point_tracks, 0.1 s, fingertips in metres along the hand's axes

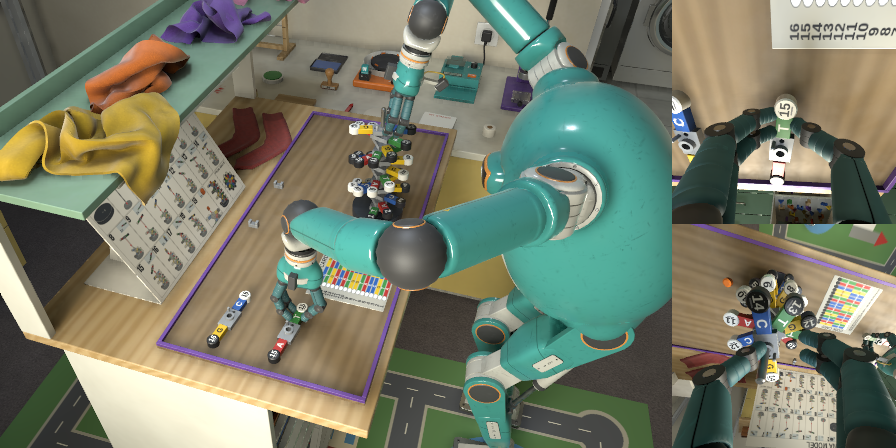R 118 -213 1236, -23 72 65, -1 67 -74, 36, tips 0 -28 147, 12 25 147, -12 25 147. L -75 178 1158, -7 79 61, 94 26 -23, 12, tips 0 15 145, 12 -14 146, -12 -15 146. Base. Camera 930, 0 -75 -66
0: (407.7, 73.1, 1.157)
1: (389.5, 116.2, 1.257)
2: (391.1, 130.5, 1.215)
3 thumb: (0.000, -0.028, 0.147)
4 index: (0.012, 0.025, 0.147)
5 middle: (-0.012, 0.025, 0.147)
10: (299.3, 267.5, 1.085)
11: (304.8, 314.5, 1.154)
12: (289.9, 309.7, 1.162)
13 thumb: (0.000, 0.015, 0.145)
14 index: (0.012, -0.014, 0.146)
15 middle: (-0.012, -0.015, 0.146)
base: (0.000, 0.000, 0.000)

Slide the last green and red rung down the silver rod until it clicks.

0: (412.3, 63.9, 1.166)
1: (393.4, 108.5, 1.263)
2: (398.0, 122.5, 1.220)
3 thumb: (0.000, -0.029, 0.146)
10: (301.1, 251.6, 1.072)
11: (303.8, 299.3, 1.143)
12: (294.2, 296.9, 1.146)
13 thumb: (0.000, -0.008, 0.134)
14 index: (0.012, 0.003, 0.139)
15 middle: (-0.012, 0.001, 0.139)
